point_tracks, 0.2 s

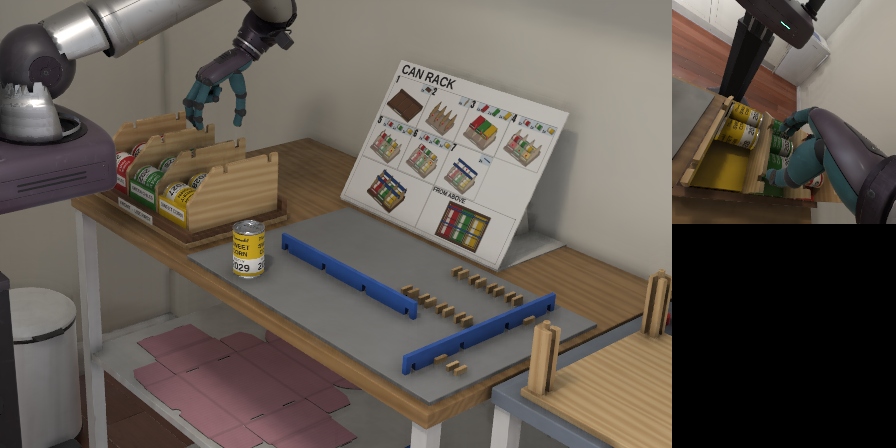R -223 -195 2107, -9 93 34, -88 9 -47, 64, tips 15 7 124, 24 86 126, 7 86 125, -10 40 66, -21 39 59. Base. Camera 1662, 4 -92 -39
0: (220.0, 56.7, 2.066)
1: (237.3, 118.5, 2.127)
2: (195.7, 120.6, 2.088)
3: (0.015, 0.007, 0.124)
4: (0.024, 0.086, 0.126)
5: (0.007, 0.086, 0.125)
6: (-0.010, 0.040, 0.066)
7: (-0.021, 0.039, 0.059)
base: (0.000, 0.000, 0.000)

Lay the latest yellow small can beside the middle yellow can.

0: (224.9, 63.5, 2.018)
1: (244.0, 128.5, 2.068)
2: (198.4, 126.3, 2.055)
7: (-0.021, 0.040, 0.059)
